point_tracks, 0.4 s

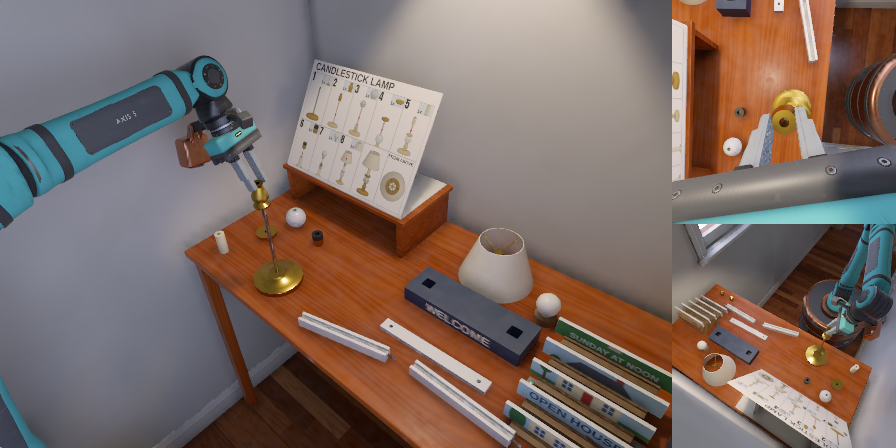R -169 -91 995, 42 82 40, -48 57 -67, 26. Base. Camera 816, -8 -79 -61
0: (226.4, 129.5, 0.947)
1: (261.7, 174.7, 1.010)
2: (248.8, 185.8, 0.979)
base: (0.000, 0.000, 0.000)

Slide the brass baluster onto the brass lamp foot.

0: (227.6, 134.2, 0.954)
1: (259.0, 181.9, 1.009)
2: (253.5, 186.8, 0.995)
